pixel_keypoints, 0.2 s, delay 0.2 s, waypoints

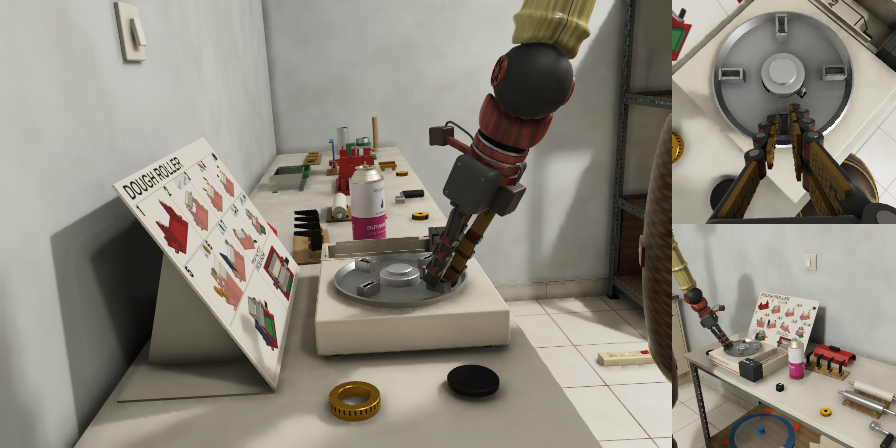R 142 63 769, -26 79 56, 70 -25 67, 14. Base. Camera 371, -7 -96 -27

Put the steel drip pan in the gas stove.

R637462498593576494613560505 B500500500
